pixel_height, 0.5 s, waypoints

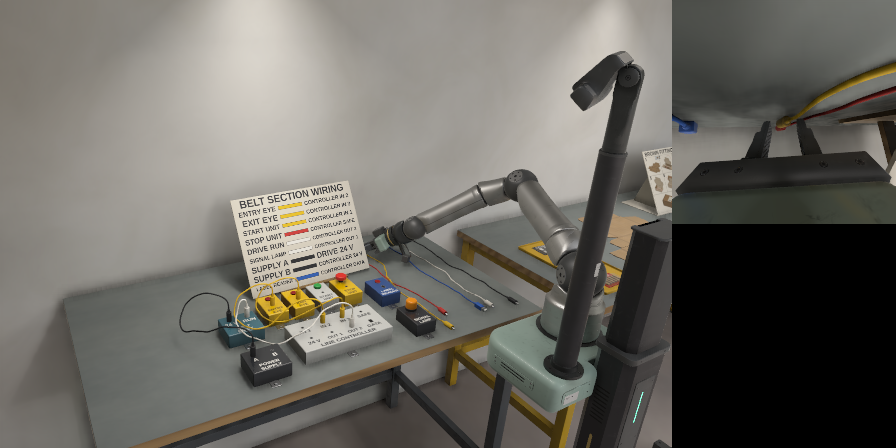R 120 864 1803, -74 55 38, -46 0 -89, 35. Base. Camera 882, 1 39 92, 100 -3 0

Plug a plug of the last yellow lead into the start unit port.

R361249016500500500481 B500500500
